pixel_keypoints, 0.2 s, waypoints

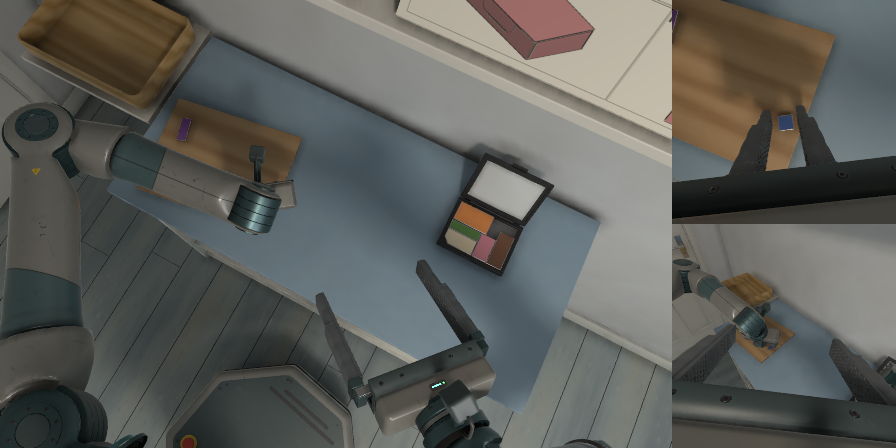R 49 81 635, -37 -67 64, 93 -27 25, 128. L -149 -74 1067, -7 -19 98, 99 -15 4, 33. Base. Camera 1045, 0 -26 -97

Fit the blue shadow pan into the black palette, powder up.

R583716500483622500589569500 L425460505441446504417451504 B500500500
